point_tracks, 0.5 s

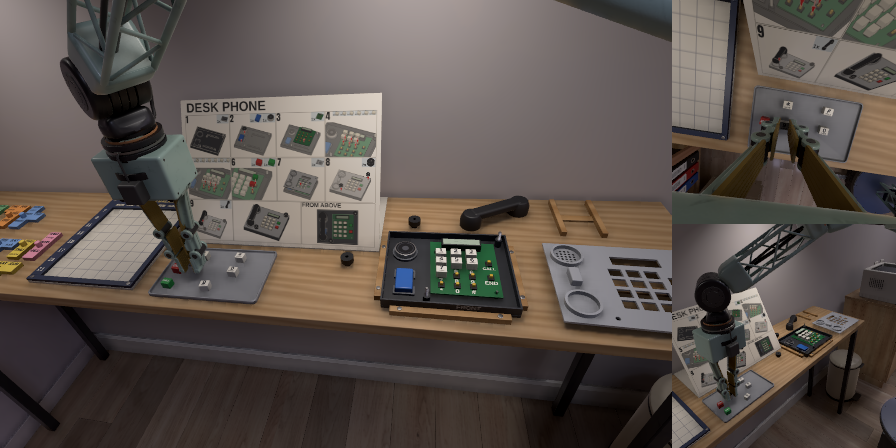R -282 67 747, 11 78 61, 98 1 -19, 17. Camera 520, -11 -79 -61
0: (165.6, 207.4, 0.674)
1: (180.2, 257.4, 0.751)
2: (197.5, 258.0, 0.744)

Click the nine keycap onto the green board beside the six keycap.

0: (193.3, 183.7, 0.631)
1: (210.0, 239.4, 0.706)
2: (220.1, 239.7, 0.703)
